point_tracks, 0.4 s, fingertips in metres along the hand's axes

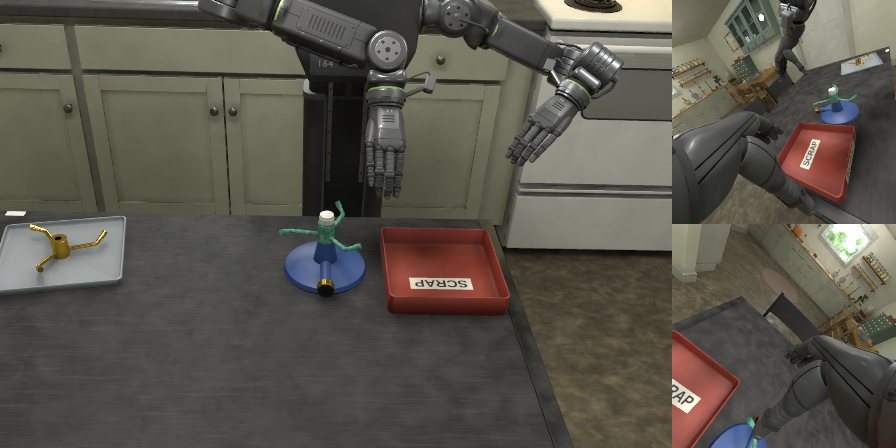R 92 -80 1197, -4 83 56, 2 56 -83, 81, tips 13 -10 103, 18 89 104, 3 90 105, -11 90 102, -24 88 86. L 351 -139 1328, -35 75 56, 61 -27 75, 81, tips 13 10 103, 18 -89 104, 3 -90 105, -11 -90 102, -24 -88 86. Base. Camera 1608, 4 -83 -56
0: (395.8, 110.8, 1.129)
1: (387.2, 161.2, 1.238)
2: (392.3, 191.3, 1.155)
3 thumb: (0.013, -0.010, 0.103)
4 index: (0.018, 0.089, 0.104)
5 middle: (0.003, 0.090, 0.105)
6 ring: (-0.011, 0.090, 0.102)
7 little: (-0.024, 0.088, 0.086)
10: (555.3, 94.3, 1.261)
11: (532.5, 143.8, 1.365)
12: (510.5, 154.2, 1.290)
13 thumb: (0.013, 0.010, 0.103)
14 index: (0.018, -0.089, 0.104)
15 middle: (0.003, -0.090, 0.105)
16 ring: (-0.011, -0.090, 0.102)
17 little: (-0.024, -0.088, 0.086)
base: (0.000, 0.000, 0.000)

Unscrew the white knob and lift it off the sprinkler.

0: (395.7, 110.7, 1.129)
1: (387.1, 161.1, 1.238)
2: (392.2, 191.3, 1.155)
10: (518.1, 99.9, 1.232)
11: (506.8, 154.1, 1.331)
12: (468.6, 156.8, 1.274)
